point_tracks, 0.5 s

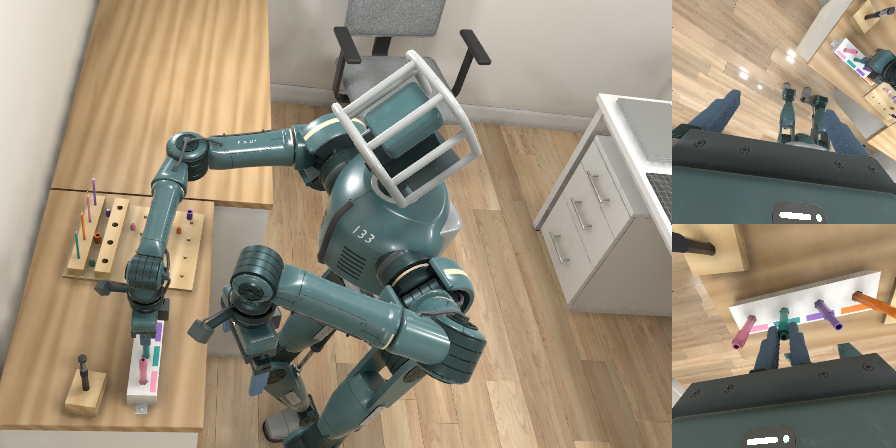R -393 230 1497, -19 67 72, -8 -74 67, 14. L -145 205 1127, -19 67 72, -42 -72 55, 110. Base. Camera 1428, 19 -67 -72
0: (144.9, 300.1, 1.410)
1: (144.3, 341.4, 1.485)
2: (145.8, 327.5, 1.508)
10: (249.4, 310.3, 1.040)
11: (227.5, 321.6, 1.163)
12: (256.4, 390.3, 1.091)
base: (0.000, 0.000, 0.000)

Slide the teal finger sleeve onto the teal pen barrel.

0: (144.9, 300.4, 1.411)
1: (143.8, 345.9, 1.479)
2: (146.4, 323.7, 1.515)
10: (249.5, 310.3, 1.040)
11: (227.5, 321.7, 1.163)
12: (256.5, 390.3, 1.091)
